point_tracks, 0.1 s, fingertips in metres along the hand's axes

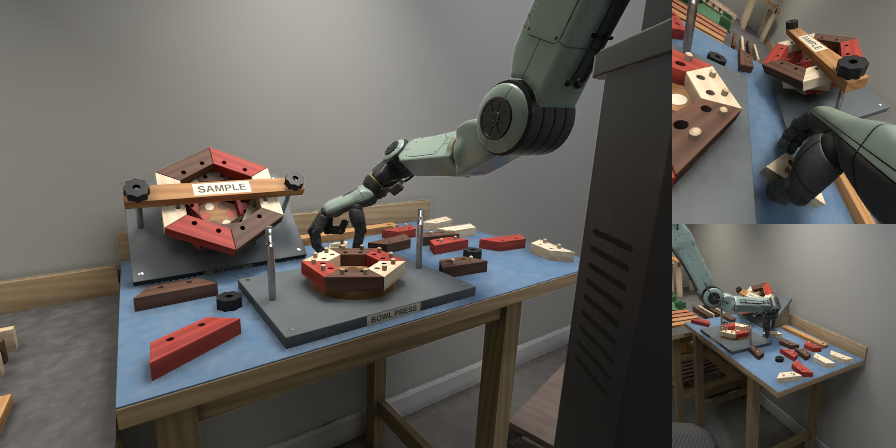R 2 63 890, -11 97 23, -99 -13 6, 56, tips 19 18 149, 31 94 150, 8 94 149, -13 48 80. Base. Camera 281, -1 -98 -22
0: (341.7, 200.1, 0.863)
1: (351.8, 251.8, 0.888)
2: (319.9, 247.5, 0.893)
3 thumb: (0.019, 0.018, 0.149)
4 index: (0.031, 0.094, 0.150)
5 middle: (0.008, 0.094, 0.149)
6 ring: (-0.013, 0.048, 0.080)
base: (0.000, 0.000, 0.000)

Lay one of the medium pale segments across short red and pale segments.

0: (340.3, 199.2, 0.874)
1: (352.0, 250.1, 0.898)
2: (320.4, 246.9, 0.903)
3 thumb: (0.019, 0.018, 0.148)
